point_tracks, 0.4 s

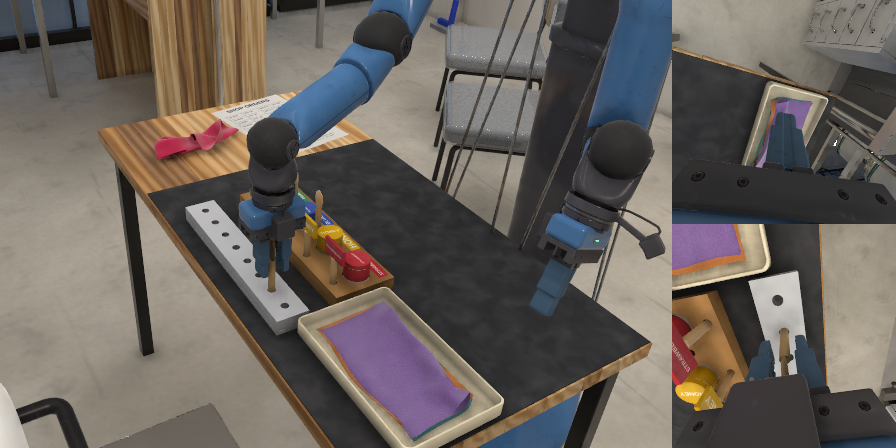R -105 66 1160, -6 83 56, -84 26 -47, 27. L 280 107 951, -35 90 27, -65 -3 -76, 0. Base. Camera 790, 6 -83 -56
0: (271.5, 201.5, 1.094)
1: (283.7, 259.4, 1.171)
2: (258.3, 267.6, 1.149)
10: (582.7, 222.3, 0.919)
11: (539.6, 302.7, 0.944)
12: (546.0, 301.9, 0.959)
base: (0.000, 0.000, 0.000)

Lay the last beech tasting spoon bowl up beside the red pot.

0: (271.8, 201.5, 1.094)
1: (282.7, 259.8, 1.171)
2: (260.0, 267.1, 1.151)
